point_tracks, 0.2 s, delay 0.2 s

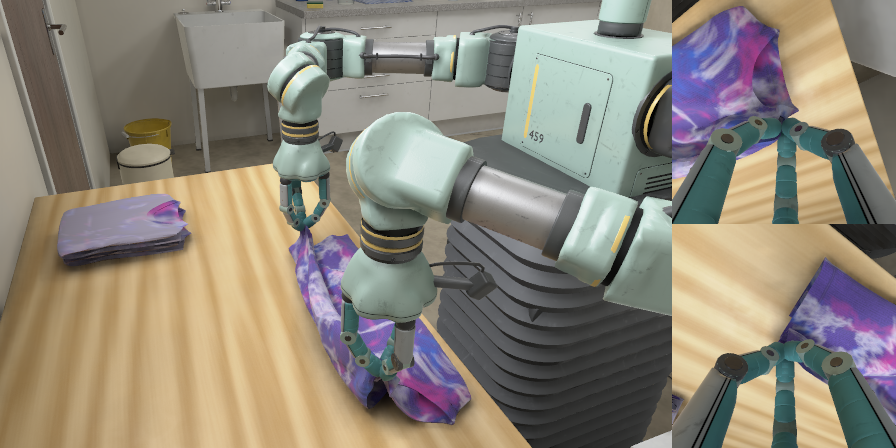R -58 -7 926, 0 88 48, 36 45 -82, 0, tips 0 -6 148, 7 3 147, -8 6 148. L 53 153 580, 0 87 49, 36 45 -81, 0, tips 0 6 148, 8 -7 147, -7 -1 146. Base. Camera 509, 0 -87 -49
0: (300.1, 154.6, 0.868)
1: (300.4, 216.3, 0.934)
2: (303.9, 221.4, 0.918)
3: (0.000, -0.006, 0.148)
4: (0.007, 0.003, 0.147)
5: (-0.008, 0.006, 0.148)
10: (388.4, 271.8, 0.522)
11: (387.2, 368.5, 0.572)
12: (379.2, 356.3, 0.588)
13: (0.000, 0.006, 0.148)
14: (0.008, -0.007, 0.147)
15: (-0.007, -0.001, 0.146)
base: (0.000, 0.000, 0.000)

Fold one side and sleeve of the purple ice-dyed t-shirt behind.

0: (301.1, 155.4, 0.870)
1: (299.0, 213.3, 0.948)
2: (307.7, 225.8, 0.908)
3: (0.000, 0.019, 0.132)
4: (-0.021, -0.012, 0.125)
5: (0.022, -0.013, 0.124)
10: (388.4, 272.0, 0.522)
11: (392.3, 376.5, 0.562)
12: (374.4, 349.2, 0.598)
13: (0.000, -0.017, 0.132)
14: (-0.019, 0.011, 0.125)
15: (0.019, 0.011, 0.126)
